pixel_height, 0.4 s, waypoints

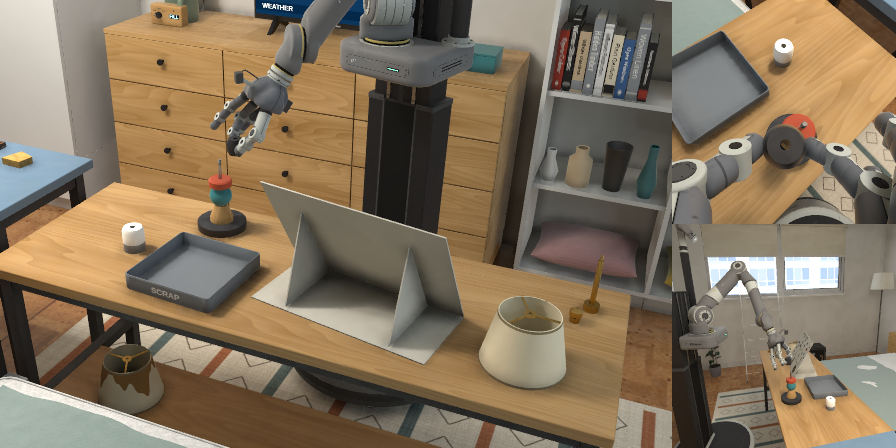R -215 703 1720, -53 82 -22, -41 -3 91, 34, tips 0 -30 175, 30 94 176, 0 28 177, -30 95 177. Base. Camera 940, 1 47 88, 100 -3 0

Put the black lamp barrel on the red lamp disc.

R222143228500500500485t500518494i500500500m500471489r500500499 B500500500
